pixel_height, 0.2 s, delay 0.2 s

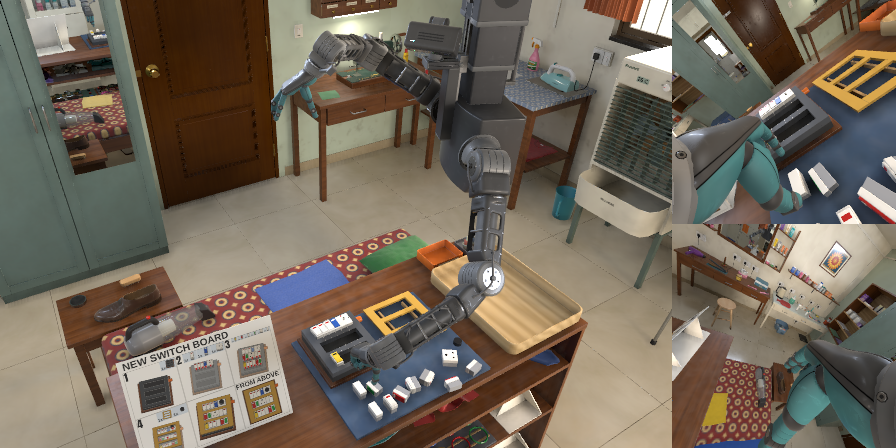R -119 692 1539, 0 100 0, -99 0 -12, 96, tips 15 -12 123, 21 106 124, 4 106 125, -13 107 122. L 95 1271 1047, -1 100 -1, 52 -1 -86, 38, tips 15 -10 124, 15 -83 126, 7 -43 74, -10 -41 66. Base. Camera 1380, 0 58 82, 100 0 0

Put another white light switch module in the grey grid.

R295114688500500500500 L388389083502500501501t500500500i500500500m500499499r500500499 B500500500
